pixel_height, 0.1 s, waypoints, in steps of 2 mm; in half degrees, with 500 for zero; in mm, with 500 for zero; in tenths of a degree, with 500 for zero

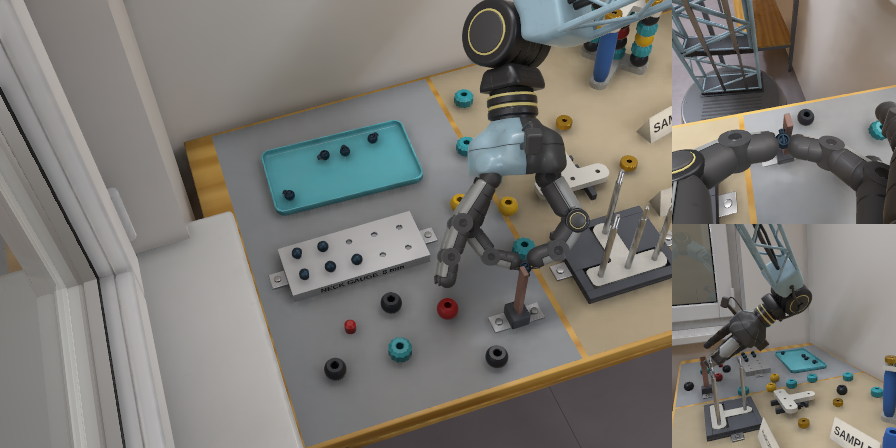R 160 843 591, 2 59 -81, -100 0 -2, 7, tips 0 -17 158, 30 94 176, 0 14 161, -30 94 176. Base. Camera 1715, -6 78 62, 100 8 0

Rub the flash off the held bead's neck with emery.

R521275426500500500493t500510493i500500500m500484491r500500500 B500500500
